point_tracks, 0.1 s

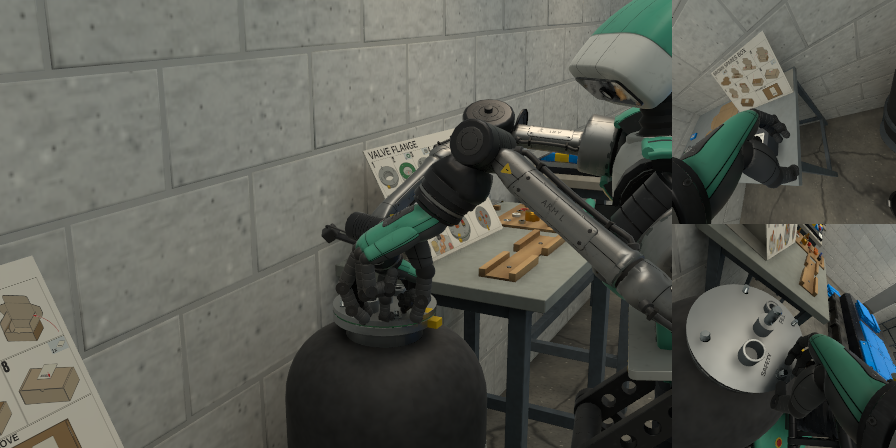R 115 173 1453, 3 97 25, 64 -21 74, 15, tips 17 25 107, 17 68 108, 6 43 74, -10 41 64, -22 40 57. L 63 101 920, 4 96 26, 98 1 -18, 44, tips 15 -17 125, 24 -76 125, 6 -77 125, -10 -40 66, -22 -39 60. Base. Camera 567, -3 -97 -26
0: (397.1, 254.9, 1.423)
1: (391.9, 320.4, 1.440)
2: (403.0, 314.6, 1.466)
3: (0.017, 0.025, 0.107)
4: (0.017, 0.068, 0.108)
5: (0.006, 0.043, 0.074)
6: (-0.010, 0.041, 0.064)
7: (-0.022, 0.040, 0.057)
10: (387.4, 209.8, 0.889)
11: (416.9, 310.8, 0.914)
12: (361.9, 309.0, 0.926)
13: (0.015, -0.017, 0.125)
14: (0.024, -0.076, 0.125)
15: (0.006, -0.077, 0.125)
16: (-0.010, -0.040, 0.066)
17: (-0.022, -0.039, 0.060)
base: (0.000, 0.000, 0.000)

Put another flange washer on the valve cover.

0: (397.5, 252.4, 1.422)
1: (392.3, 318.0, 1.439)
2: (403.4, 312.2, 1.465)
3: (0.017, 0.026, 0.107)
4: (0.018, 0.068, 0.108)
10: (387.4, 209.9, 0.889)
11: (416.9, 310.8, 0.914)
12: (361.9, 309.0, 0.926)
16: (-0.010, -0.040, 0.067)
17: (-0.021, -0.040, 0.059)
